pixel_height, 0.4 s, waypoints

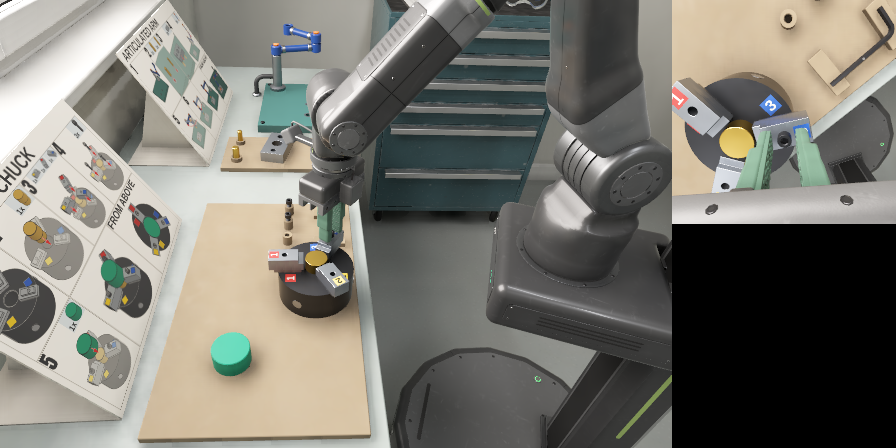R 10 490 581, 0 100 0, 58 0 82, 21. Base. Camera 602, 2 64 77, 100 -4 0

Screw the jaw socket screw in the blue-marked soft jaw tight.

R330228112500500500479 B500500500
